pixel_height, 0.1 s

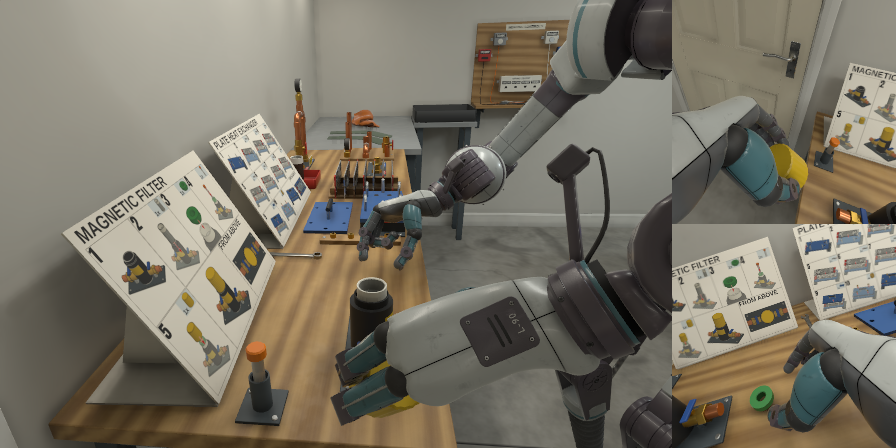R 80 398 772, -37 69 -63, -86 0 51, 36, tips 21 19 153, 21 97 155, 9 55 93. L 43 278 313, -29 77 57, 89 0 45, 50, tips 22 -23 153, 30 -92 154, 6 -94 154. Base. Camera 457, -1 39 92, 100 3 0

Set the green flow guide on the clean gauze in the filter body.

R376269040500500500501t500500500i500501500m500500500 L390368179500500500485t501482497i499511498m501508498 B500500500
